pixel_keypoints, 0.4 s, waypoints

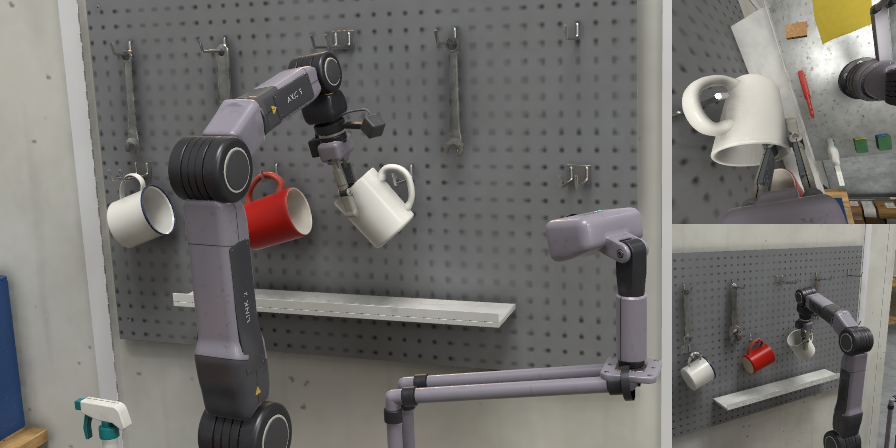R 25 -29 1644, 28 91 29, -42 39 -82, 6. Camera 1791, -6 -98 -21

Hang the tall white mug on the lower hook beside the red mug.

R482383516526482507520491510
